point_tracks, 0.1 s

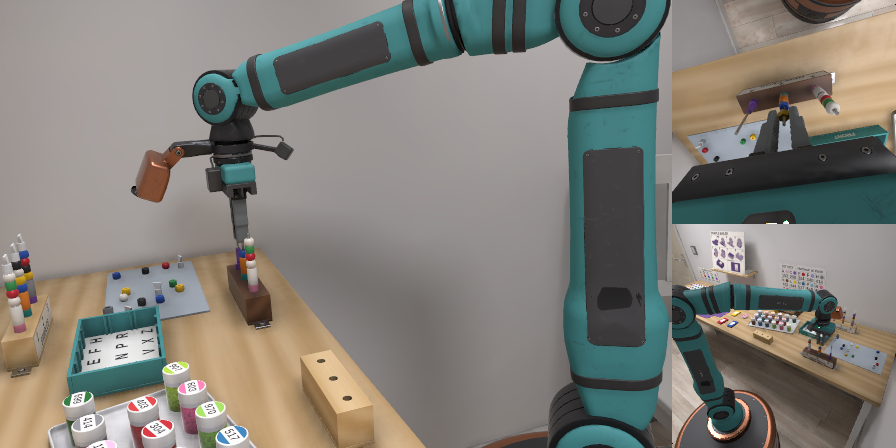R -159 15 973, 6 97 25, 33 22 -92, 16. Base. Camera 379, -6 -97 -25
0: (232.5, 161.0, 0.943)
1: (238.0, 229.7, 0.989)
2: (241.9, 234.7, 0.957)
base: (0.000, 0.000, 0.000)

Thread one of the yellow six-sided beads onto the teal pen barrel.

0: (232.9, 164.9, 0.945)
1: (239.1, 234.3, 0.984)
2: (241.3, 237.2, 0.966)
